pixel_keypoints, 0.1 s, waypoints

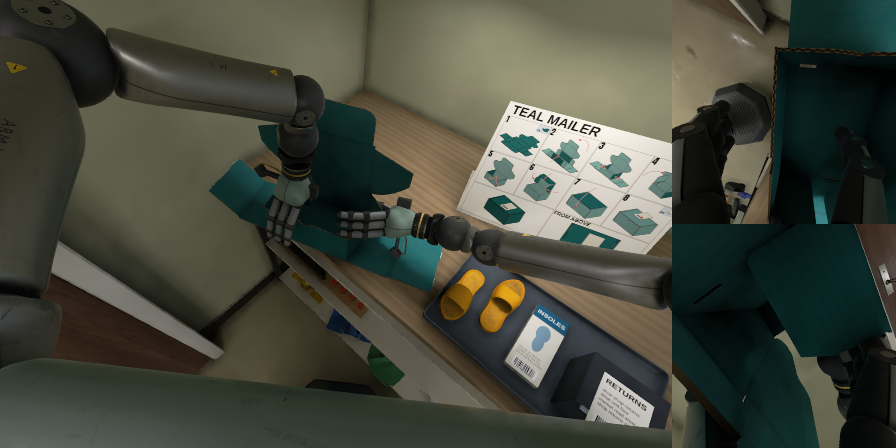R 49 -32 708, -90 -23 37, -43 40 -81, 126, tips 0 -83 141, 23 82 142, 0 81 143, -23 82 143. L -103 -14 698, -14 64 76, 42 -66 63, 120, tips 0 70 145, 23 -68 147, 0 -68 147, -23 -68 147. Base. Head 6 54. Camera 1481, 0 -58 -82

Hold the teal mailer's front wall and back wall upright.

R564501509528469508505503515t500504501i500475509m500500500r500500500 L437425413459446423433504469t500489500i500514500m500513500r500514500 B500500500 E499500
